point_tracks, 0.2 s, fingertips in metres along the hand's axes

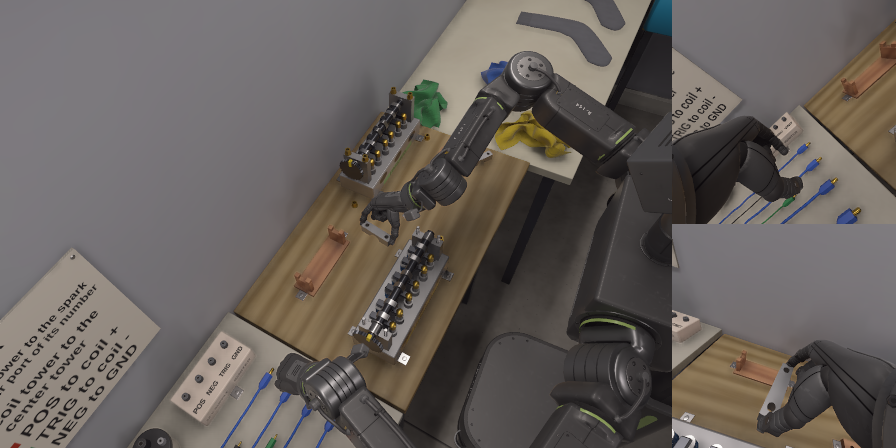R 91 15 1058, -17 78 61, -76 -49 42, 45, tips 13 1 105, 13 80 106, 6 37 53, -9 35 47, -18 35 43. L -57 286 899, 10 54 83, 84 41 -36, 20, tips 13 -17 104, 13 -62 105, 6 -36 62, -9 -34 56, -18 -33 50. Base. Camera 1108, -10 -55 -83
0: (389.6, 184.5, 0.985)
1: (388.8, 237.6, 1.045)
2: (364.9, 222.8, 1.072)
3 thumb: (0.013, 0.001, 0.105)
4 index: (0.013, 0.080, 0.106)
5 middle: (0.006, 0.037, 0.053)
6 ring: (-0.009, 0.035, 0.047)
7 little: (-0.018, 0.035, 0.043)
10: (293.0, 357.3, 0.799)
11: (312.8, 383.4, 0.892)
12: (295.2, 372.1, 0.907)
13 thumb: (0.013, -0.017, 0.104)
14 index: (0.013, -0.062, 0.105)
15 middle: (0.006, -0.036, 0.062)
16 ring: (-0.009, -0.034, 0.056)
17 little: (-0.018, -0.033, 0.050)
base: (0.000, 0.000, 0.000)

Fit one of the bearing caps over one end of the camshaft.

0: (386.7, 212.0, 0.953)
1: (383.9, 263.3, 1.015)
2: (364.4, 251.8, 1.035)
3 thumb: (0.014, 0.024, 0.104)
4 index: (0.014, 0.057, 0.105)
6 ring: (-0.009, 0.036, 0.047)
10: (293.4, 357.4, 0.799)
11: (313.2, 383.5, 0.892)
12: (295.5, 372.1, 0.907)
13 thumb: (0.013, -0.016, 0.104)
15 middle: (0.006, -0.037, 0.061)
16 ring: (-0.009, -0.034, 0.055)
17 little: (-0.018, -0.032, 0.050)
